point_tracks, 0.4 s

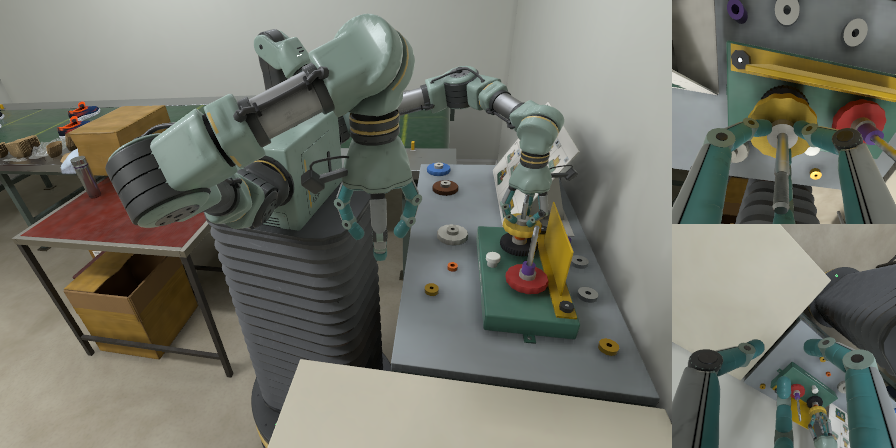R 62 17 577, 9 83 54, 6 -55 83, 52, tips 0 -34 146, 30 17 146, -29 17 146. L 470 -16 1019, 10 83 55, 45 45 -77, 28, tips 0 21 147, 20 -12 146, -19 -11 146. Base. Camera 736, -10 -84 -54
0: (374.9, 157.3, 0.512)
1: (379.3, 250.5, 0.547)
2: (377.6, 221.5, 0.607)
3: (0.000, -0.034, 0.146)
4: (0.030, 0.017, 0.146)
5: (-0.029, 0.017, 0.146)
10: (530.4, 173.8, 0.953)
11: (530.4, 221.1, 1.000)
12: (514.9, 212.6, 1.038)
13: (0.000, 0.021, 0.147)
14: (0.020, -0.012, 0.146)
15: (-0.019, -0.011, 0.146)
base: (0.000, 0.000, 0.000)

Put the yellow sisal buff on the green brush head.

0: (374.4, 157.2, 0.512)
1: (378.8, 250.4, 0.547)
2: (377.2, 221.5, 0.607)
3: (0.000, -0.033, 0.147)
4: (0.029, 0.016, 0.146)
10: (529.0, 179.3, 0.962)
11: (530.6, 226.8, 1.005)
12: (512.7, 216.7, 1.049)
13: (0.000, 0.026, 0.147)
14: (0.025, -0.014, 0.147)
15: (-0.023, -0.013, 0.146)
